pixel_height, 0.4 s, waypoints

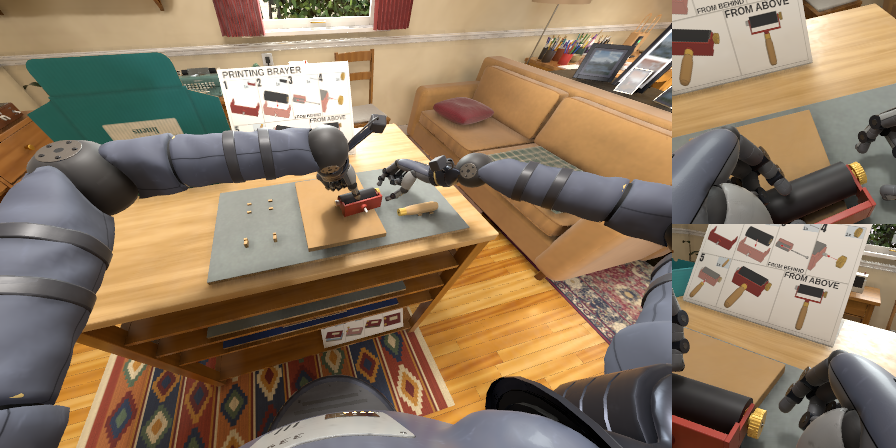R 138 410 497, -57 82 1, -35 -25 90, 23, tips 15 21 124, 15 73 125, 6 43 74, -10 40 66, -21 39 59. L 43 370 444, 43 90 6, 36 -11 -93, 13, tips 15 -27 124, 15 -66 125, 6 -44 75, -10 -40 66, -22 -40 60. Head -8 49. Camera 463, 0 75 67, 100 0 0

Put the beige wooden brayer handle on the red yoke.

R410193062483510490501t500499500i500500500m500500500r500500500l500500500 L355188099502548497501t500499500i500501500m500500499r500500500l500500500 E497500
